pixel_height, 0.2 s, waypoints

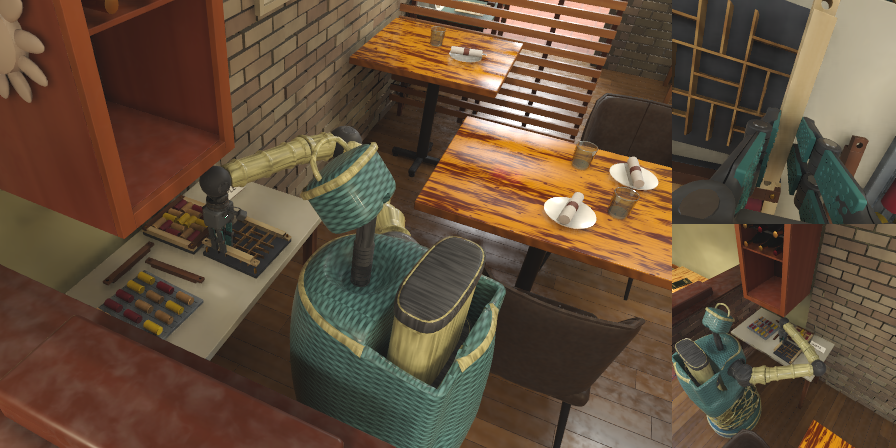R -295 1123 1236, 0 100 0, -47 0 -88, 19. Base. Camera 1202, 3 64 77, 100 -5 0

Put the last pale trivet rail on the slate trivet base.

R222247059500500500491 B501500500
